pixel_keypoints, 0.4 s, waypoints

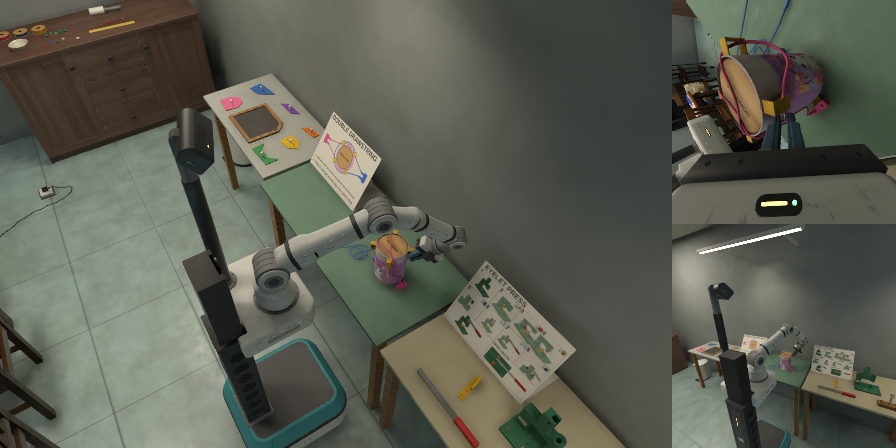R 300 133 1925, -63 37 68, 74 57 37, 8. Base. Camera 1718, -2 -65 -76

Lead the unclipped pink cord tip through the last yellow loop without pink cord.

R597533500573546501575550499 B500500500
